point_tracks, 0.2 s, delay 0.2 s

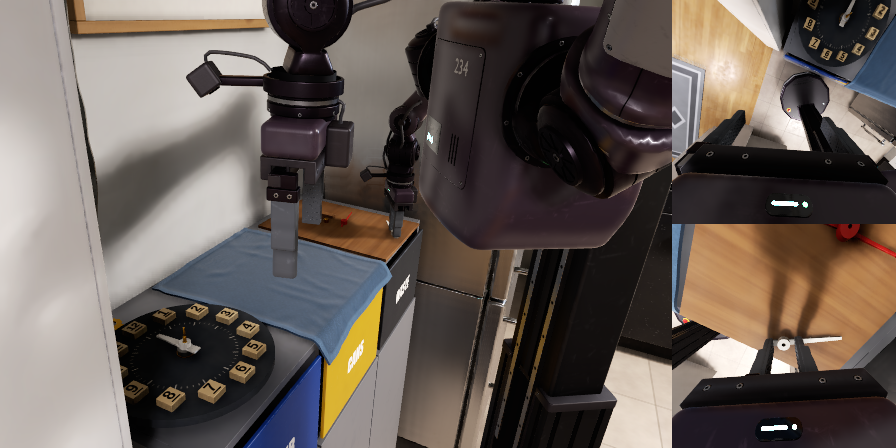R 152 13 1301, -5 91 40, -14 -41 90, 30. L -35 11 494, -5 91 40, 15 -39 91, 110. Base. Camera 553, 5 -91 -40
0: (398.5, 184.1, 1.253)
1: (396.3, 232.0, 1.279)
2: (391.6, 224.0, 1.324)
10: (302.0, 111.6, 0.445)
11: (311.7, 209.7, 0.553)
12: (282.8, 265.2, 0.435)
base: (0.000, 0.000, 0.000)

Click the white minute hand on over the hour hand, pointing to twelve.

0: (398.3, 184.1, 1.253)
1: (395.2, 230.3, 1.289)
2: (392.4, 225.7, 1.315)
10: (301.8, 111.5, 0.445)
11: (311.4, 209.6, 0.553)
12: (282.5, 265.2, 0.435)
